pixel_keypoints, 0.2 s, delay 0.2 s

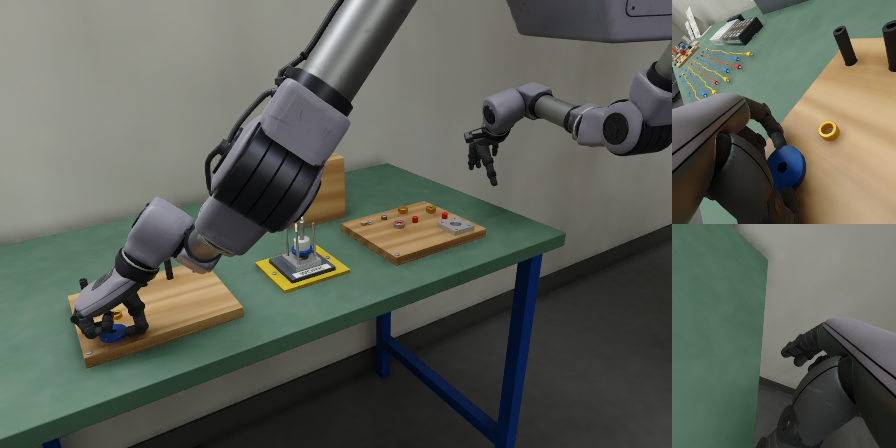R 381 -132 1340, 22 85 48, -17 -45 88, 96, tips 15 -12 123, 26 105 124, 5 106 125, -16 106 122, -40 102 103. L -363 186 851, 1 92 40, 99 -7 14, 23, tips 14 -20 108, 23 -72 109, 5 -44 69, -11 -40 61, -27 -38 56. Base. Camera 1365, -3 -92 -40

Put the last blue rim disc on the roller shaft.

R642357500 L262561493286658492268661494t504486496i499513495m500500495r500499496l500500497 B500500500
